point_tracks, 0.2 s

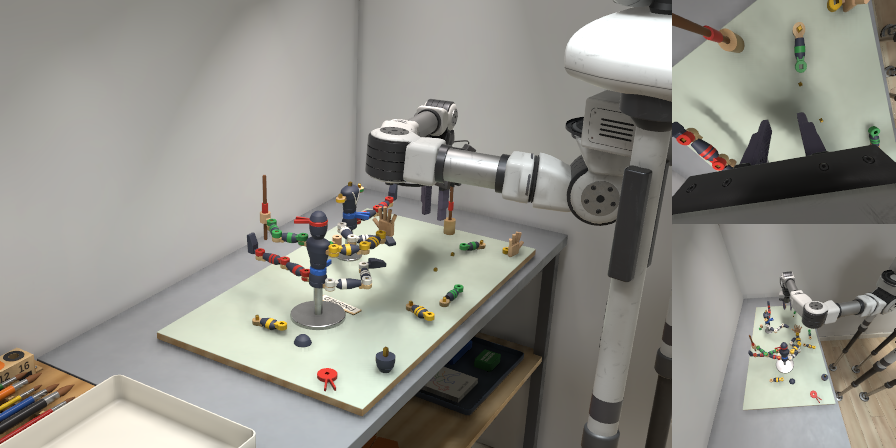R 221 -28 2006, -1 93 38, 65 29 -70, 37. Base. Camera 866, 1 -92 -38
0: (435.9, 160.0, 1.961)
1: (423.9, 207.2, 2.026)
2: (442.3, 214.3, 1.986)
base: (0.000, 0.000, 0.000)

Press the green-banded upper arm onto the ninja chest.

0: (455.3, 174.3, 1.977)
1: (443.7, 220.4, 2.044)
2: (461.0, 228.2, 2.001)
